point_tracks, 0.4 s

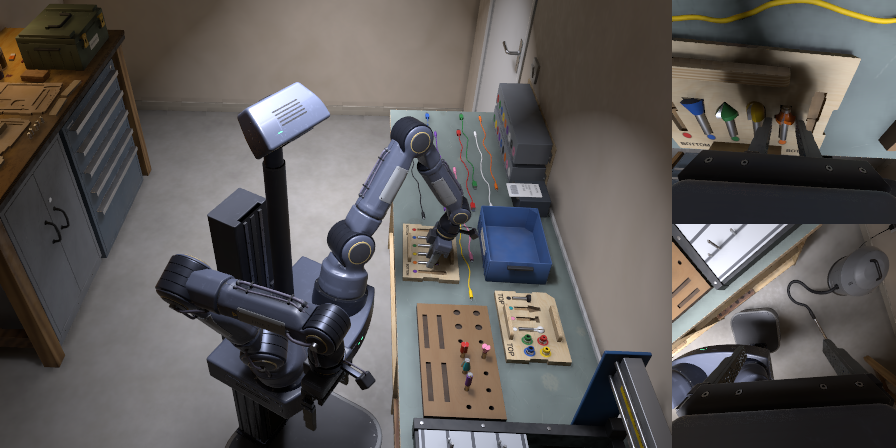R -16 351 1219, 0 75 66, -52 56 -64, 110. L 304 116 1978, -27 71 65, -9 66 -75, 34. Base. Camera 1426, 0 -75 -66
0: (326.1, 363.4, 1.140)
1: (343.6, 376.0, 1.261)
2: (308.6, 425.0, 1.178)
10: (443.8, 232.9, 1.900)
11: (429.6, 264.8, 1.958)
12: (429.1, 253.1, 1.998)
base: (0.000, 0.000, 0.000)

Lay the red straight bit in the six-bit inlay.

0: (326.1, 363.4, 1.140)
1: (343.6, 376.0, 1.261)
2: (308.7, 424.9, 1.178)
10: (444.4, 231.7, 1.896)
11: (430.1, 263.5, 1.955)
12: (429.6, 252.2, 1.994)
